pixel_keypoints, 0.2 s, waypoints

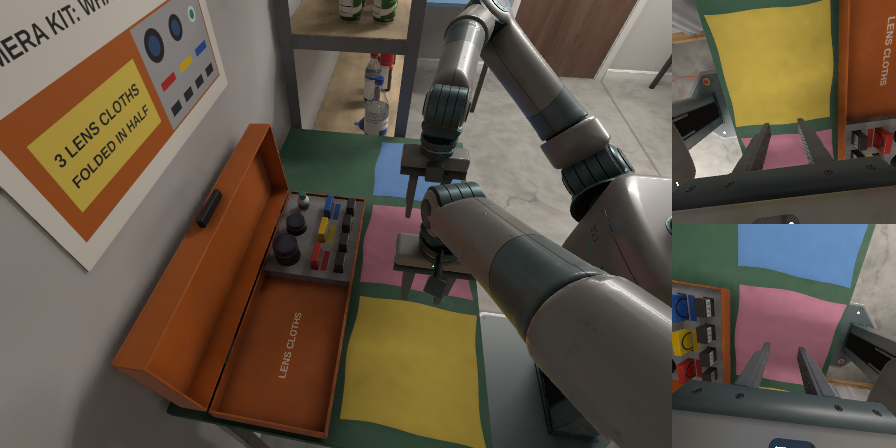R 199 -27 805, 1 71 71, 99 11 -12, 50. L 164 135 669, 3 59 81, -99 -12 12, 50. Base. Camera 1503, -2 -65 -76

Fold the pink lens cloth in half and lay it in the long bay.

R594418500 L596556500 B500469500
